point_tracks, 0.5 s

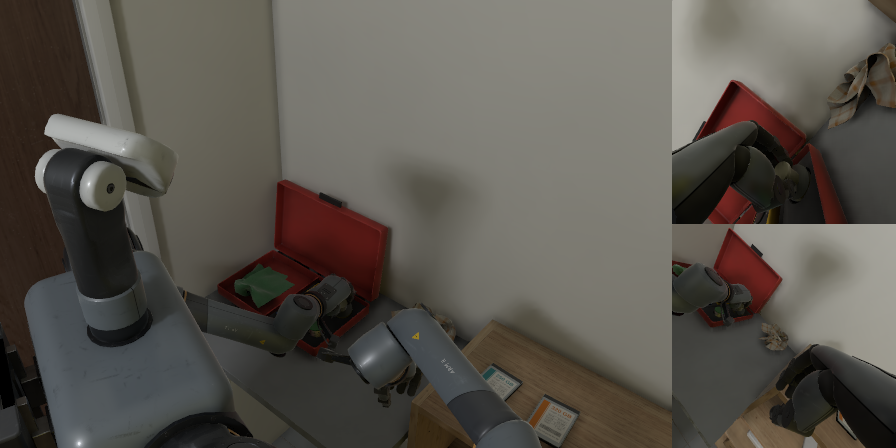R 95 291 1092, 1 82 57, 45 -51 73, 20, tips 17 28 124, 25 66 125, 6 65 125, -14 65 121. L 12 191 1496, 11 39 92, -58 78 -26, 13, tips 16 -31 123, 25 -62 124, 6 -61 124, -13 -56 121. Base. Camera 1855, 0 -82 -57
0: (392.7, 341.3, 1.023)
1: (385.3, 399.1, 1.077)
2: (394.4, 382.7, 1.106)
3: (0.017, 0.028, 0.124)
4: (0.025, 0.066, 0.125)
5: (0.006, 0.065, 0.125)
6: (-0.014, 0.065, 0.121)
10: (334.7, 288.5, 1.386)
11: (336.1, 308.9, 1.491)
12: (344.2, 297.6, 1.500)
13: (0.016, -0.031, 0.123)
14: (0.025, -0.062, 0.124)
15: (0.006, -0.061, 0.124)
16: (-0.013, -0.056, 0.121)
base: (0.000, 0.000, 0.000)

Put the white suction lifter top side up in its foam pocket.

0: (392.7, 341.4, 1.023)
1: (385.2, 399.2, 1.077)
2: (394.3, 382.7, 1.106)
3: (0.017, 0.029, 0.124)
4: (0.025, 0.065, 0.124)
10: (336.6, 269.9, 1.394)
11: (337.9, 300.2, 1.485)
12: (342.9, 294.0, 1.494)
13: (0.018, -0.042, 0.120)
14: (0.024, -0.053, 0.123)
15: (0.006, -0.057, 0.123)
